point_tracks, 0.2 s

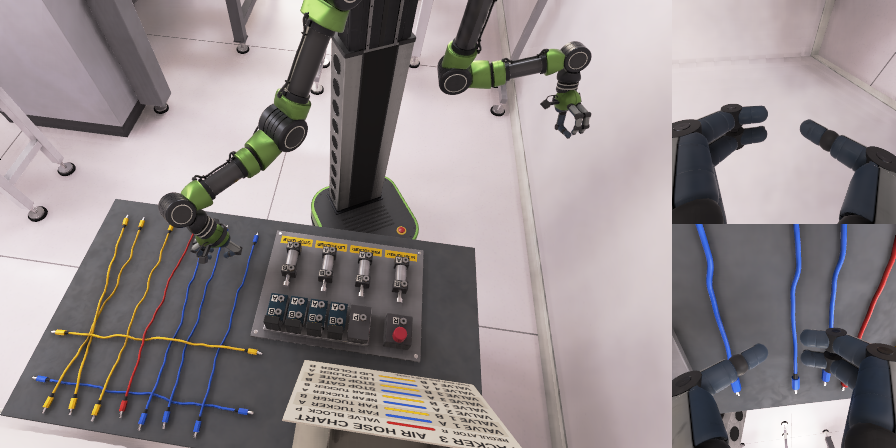R -346 94 1122, -12 53 84, -99 -14 -6, 31, tips 0 -24 129, 12 23 131, -12 23 131. L 750 -277 1200, 16 99 -3, 1 3 100, 31, tips 0 24 129, 12 -24 130, -12 -24 130. Base. Camera 1073, 2 -51 -86
0: (211.6, 234.1, 1.021)
1: (226.3, 255.9, 1.123)
2: (209.0, 253.6, 1.120)
3: (0.000, -0.024, 0.129)
4: (0.012, 0.023, 0.131)
5: (-0.012, 0.023, 0.131)
10: (565.5, 98.1, 1.204)
11: (567.7, 137.2, 1.226)
12: (577.5, 133.0, 1.175)
13: (0.000, 0.024, 0.129)
14: (0.012, -0.024, 0.130)
15: (-0.012, -0.024, 0.130)
base: (0.000, 0.000, 0.000)

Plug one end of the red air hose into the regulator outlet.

0: (195.8, 221.9, 1.023)
1: (211.7, 245.9, 1.123)
2: (195.3, 241.0, 1.125)
3: (0.000, -0.025, 0.129)
4: (0.012, 0.024, 0.130)
5: (-0.012, 0.024, 0.130)
10: (565.5, 98.0, 1.204)
11: (567.6, 137.1, 1.226)
12: (577.5, 132.9, 1.175)
13: (0.000, 0.024, 0.130)
